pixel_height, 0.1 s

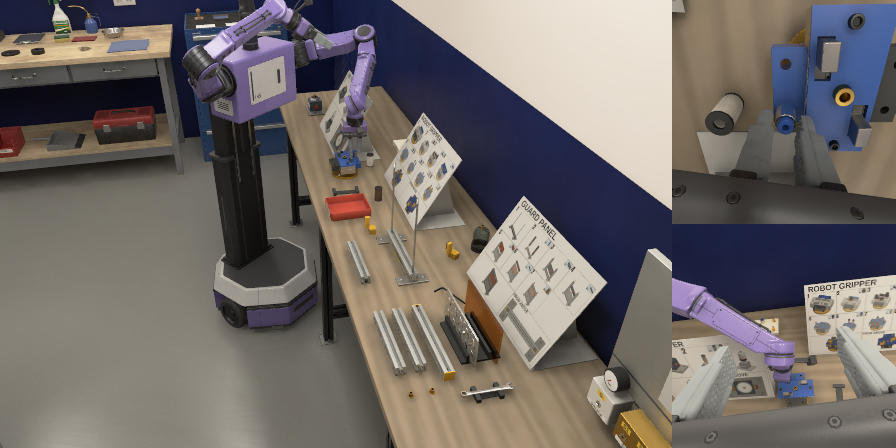R -49 579 2099, 79 57 23, 28 0 -96, 94. L 61 1051 2184, 0 100 6, -100 0 -2, 24. Base. Camera 1138, -1 54 84, 100 2 0

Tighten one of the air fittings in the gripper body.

R324040560 L353150086495417498500 B500500500
